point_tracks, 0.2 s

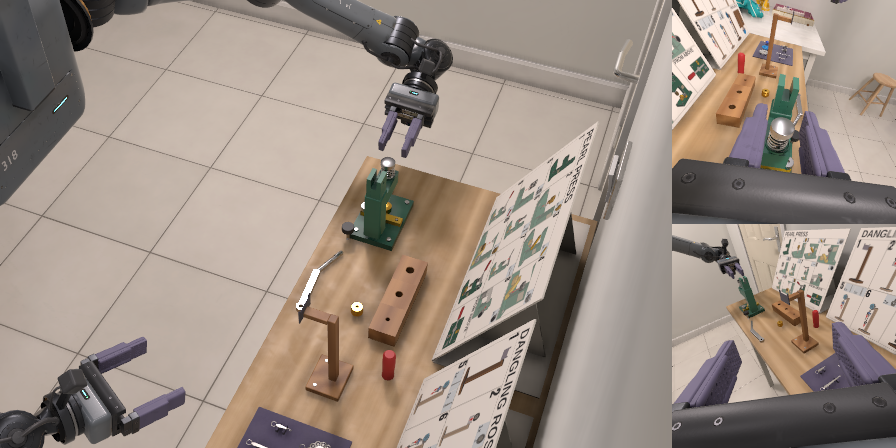R -251 208 1225, 77 -32 55, 62 59 -52, 94. L 110 -148 1647, -37 84 -40, -93 -31 22, 35. Base. Camera 2114, 0 -66 -75
0: (75.5, 409.0, 1.158)
1: (135.3, 344.6, 1.254)
2: (177.0, 400.0, 1.195)
10: (414.8, 94.8, 1.695)
11: (379.8, 140.2, 1.653)
12: (407.1, 148.6, 1.641)
base: (0.000, 0.000, 0.000)

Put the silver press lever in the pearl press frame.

0: (75.6, 409.0, 1.158)
1: (135.4, 344.7, 1.254)
2: (177.1, 400.1, 1.195)
10: (420.5, 93.4, 1.676)
11: (384.2, 138.3, 1.633)
12: (411.3, 149.6, 1.629)
